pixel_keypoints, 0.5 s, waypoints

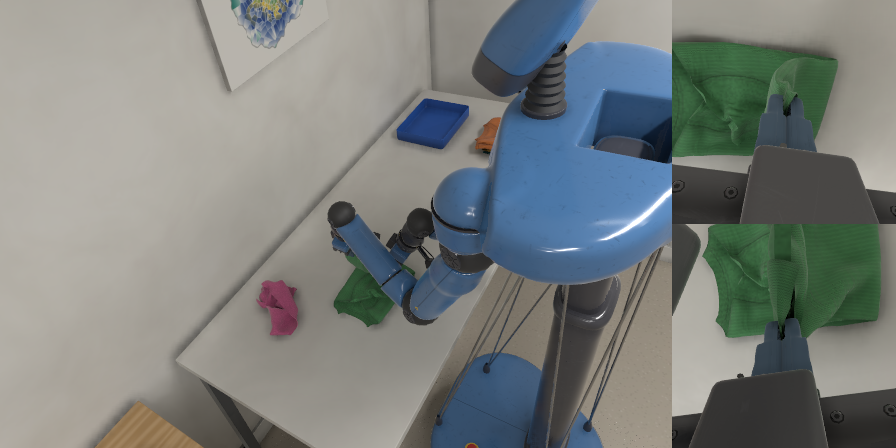R 164 122 1501, -25 56 79, 54 -59 60, 4. L 46 83 1570, 14 48 87, 47 -80 37, 4. Base. Camera 2086, -16 -72 -68

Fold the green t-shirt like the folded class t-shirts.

R569527502553561503556557500 L509510502515535500513540502 B500514500
